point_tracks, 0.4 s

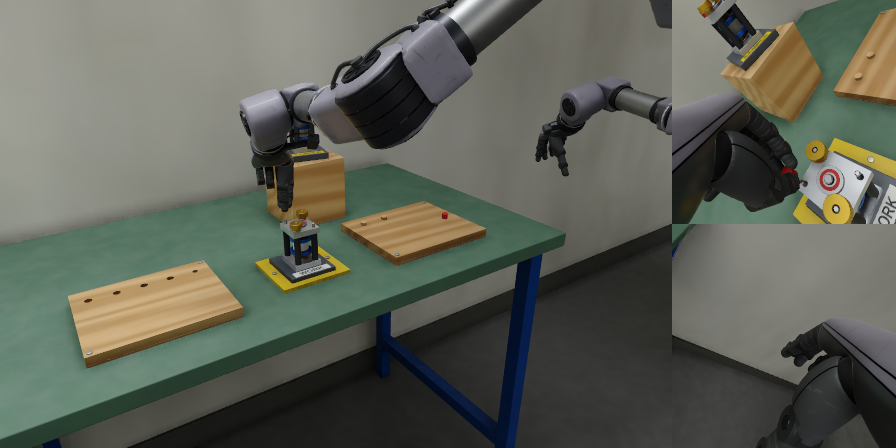R 581 -161 1393, 22 85 48, -17 -45 88, 96, tips 15 -12 123, 26 105 124, 5 106 125, -16 106 122, -40 102 103. L -101 -42 1041, 3 92 40, 2 40 -92, 4, tips 15 -38 124, 21 -56 125, 5 -58 125, -12 -43 56, -28 -39 51. Base. Camera 1365, -3 -92 -40
0: (550.9, 120.6, 1.336)
1: (564.0, 170.8, 1.343)
2: (540.8, 155.6, 1.444)
3: (0.015, -0.012, 0.123)
4: (0.026, 0.105, 0.124)
5: (0.005, 0.106, 0.125)
6: (-0.016, 0.106, 0.122)
7: (-0.040, 0.102, 0.103)
10: (280.0, 143.5, 0.994)
11: (283.9, 204.4, 1.030)
12: (284.7, 200.0, 1.052)
13: (0.015, -0.038, 0.124)
14: (0.021, -0.056, 0.125)
15: (0.005, -0.058, 0.125)
16: (-0.012, -0.043, 0.056)
17: (-0.028, -0.039, 0.051)
base: (0.000, 0.000, 0.000)

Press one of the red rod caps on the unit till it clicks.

0: (551.0, 120.6, 1.336)
1: (564.0, 170.7, 1.343)
2: (540.9, 155.6, 1.444)
10: (281.0, 148.6, 0.996)
11: (284.8, 208.8, 1.035)
12: (285.5, 205.1, 1.053)
13: (0.018, -0.060, 0.114)
14: (0.020, -0.045, 0.120)
15: (0.005, -0.046, 0.119)
17: (-0.027, -0.039, 0.051)
